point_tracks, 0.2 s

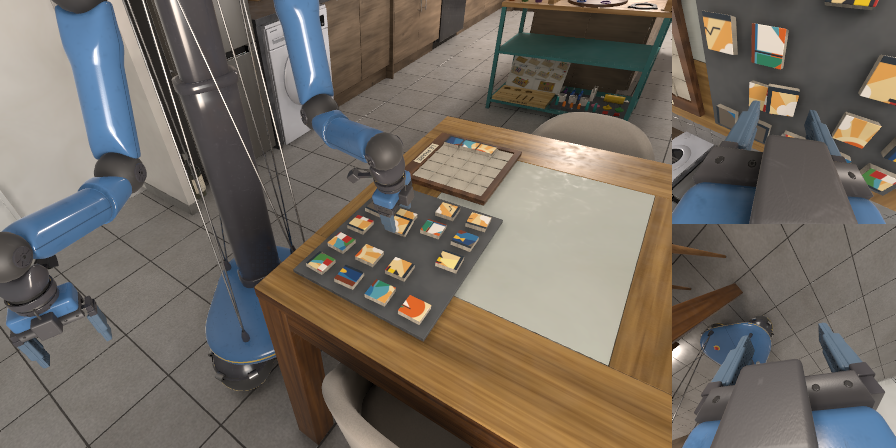R -474 219 731, 8 77 64, -87 37 -33, 94. L 150 -22 981, 24 55 80, -53 76 -37, 66. Base. Camera 1452, -8 -77 -64
0: (38.4, 301.3, 0.654)
1: (107.7, 329.3, 0.750)
2: (39.7, 358.5, 0.712)
10: (390.0, 183.1, 0.886)
11: (388.1, 227.6, 0.966)
12: (404.6, 201.1, 0.997)
base: (0.000, 0.000, 0.000)

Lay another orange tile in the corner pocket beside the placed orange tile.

0: (38.4, 301.2, 0.654)
1: (107.7, 329.3, 0.750)
2: (39.7, 358.5, 0.712)
10: (390.9, 185.1, 0.891)
11: (388.8, 228.8, 0.972)
12: (405.1, 202.2, 1.004)
